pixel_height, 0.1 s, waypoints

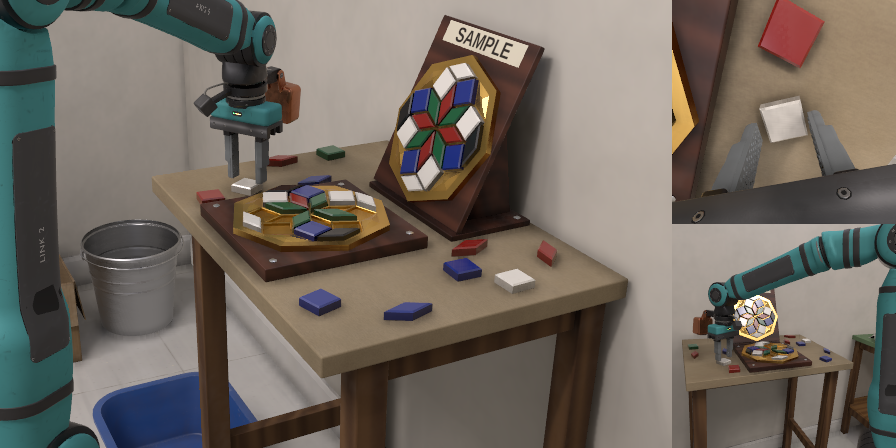R -138 548 1470, 0 100 0, -87 0 49, 44. Camera 579, 1 40 92, 100 -1 0

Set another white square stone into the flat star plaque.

R246178020501500500500
